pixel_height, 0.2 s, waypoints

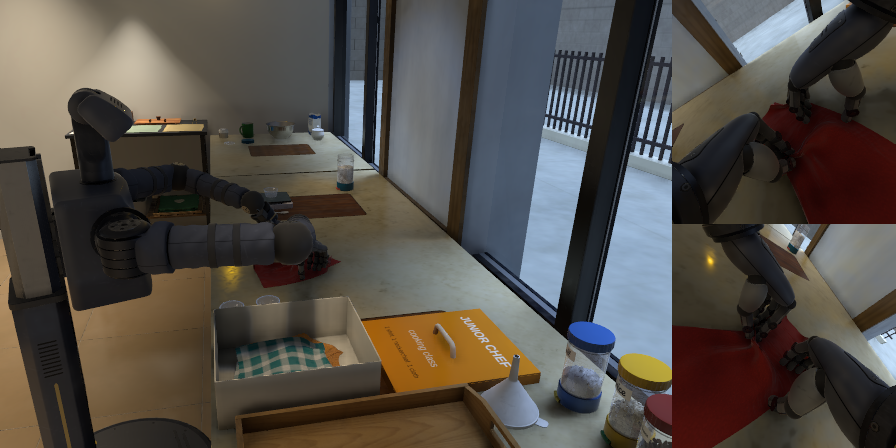R -79 690 1419, -5 100 8, 37 -6 93, 50, tips 15 14 124, 21 79 126, 4 79 126, -12 80 122, -28 82 109. L -129 691 1497, 9 98 -16, -97 5 -23, 0, tips 16 -35 125, 22 -50 125, 3 -49 125, -13 -46 121, -28 -49 109. Base. Camera 707, 1 35 94, 100 -1 0

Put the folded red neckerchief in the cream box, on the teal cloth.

R306271013500500500489t500507500i500495500m500494500r500495500l500493500 L292260011500500500500t500483494i498510496m501503499r500499501l500500500
